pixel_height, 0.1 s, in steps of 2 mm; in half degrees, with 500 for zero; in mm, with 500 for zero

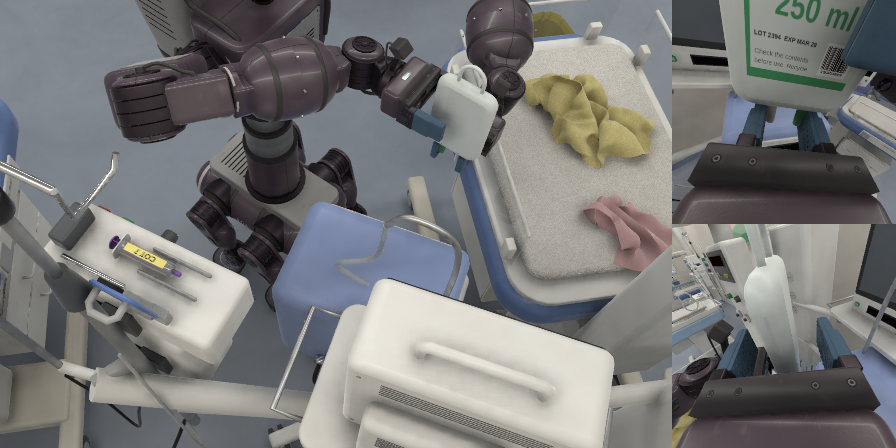R 190 777 625, 81 0 -59, -59 0 -81, 74. L 204 873 613, -61 0 -79, -79 0 61, 39. Camera 1507, 1 88 48, 100 -1 0

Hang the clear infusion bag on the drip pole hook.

R449112365500500500460 L449153317500500500491
